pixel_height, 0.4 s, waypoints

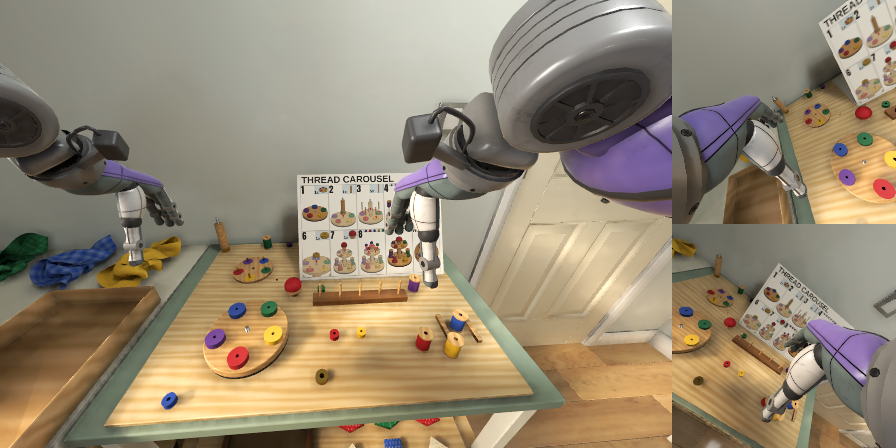R 101 179 257, 0 100 0, -15 0 99, 96, tips 15 -12 123, 21 106 124, 4 106 125, -13 107 122. L -295 196 316, 0 100 0, 15 0 -99, 96, tips 15 12 123, 21 -106 124, 4 -106 125, -12 -107 122. Base. Head -8 29. Camera 459, 0 48 88, 100 0 0

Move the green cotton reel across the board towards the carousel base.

R408248280 L157235263 B572527458
